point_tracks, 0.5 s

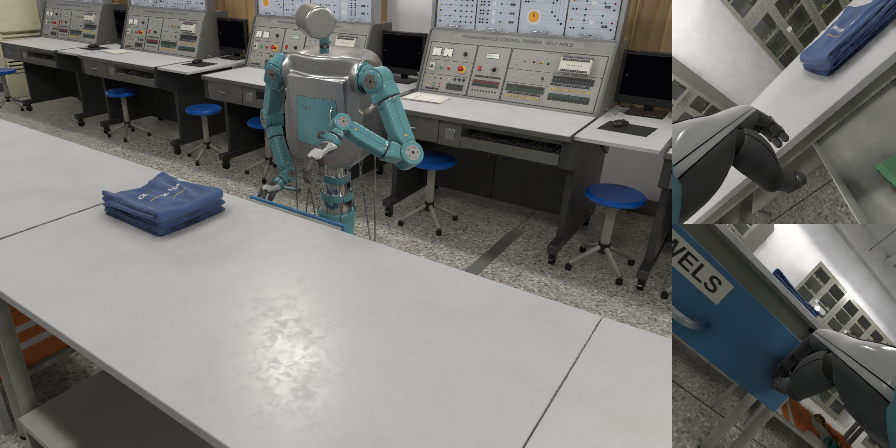R -329 -68 2508, -37 92 -12, -47 -29 -83, 0, tips 15 40 124, 21 51 125, 4 46 123. L -79 -159 2021, -12 96 26, 57 -15 81, 52, tips 15 -13 124, 21 -80 125, 4 -80 125. Base. Camera 1598, 0 -91 -42
0: (270.5, 182.6, 2.522)
1: (261.5, 208.3, 2.517)
2: (258.8, 206.8, 2.500)
3: (0.015, 0.040, 0.124)
4: (0.021, 0.051, 0.125)
5: (0.004, 0.046, 0.123)
10: (316.3, 144.4, 1.990)
11: (318.7, 177.3, 2.050)
12: (306.4, 179.0, 1.992)
13: (0.015, -0.013, 0.124)
14: (0.021, -0.080, 0.125)
15: (0.004, -0.080, 0.125)
base: (0.000, 0.000, 0.000)

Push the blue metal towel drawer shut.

0: (262.1, 186.1, 2.484)
1: (252.9, 212.2, 2.478)
2: (250.2, 210.8, 2.461)
3: (0.016, 0.044, 0.123)
4: (0.021, 0.048, 0.124)
5: (0.004, 0.049, 0.125)
10: (316.2, 144.5, 1.990)
11: (318.6, 177.4, 2.050)
12: (306.2, 179.1, 1.992)
15: (0.005, -0.081, 0.125)
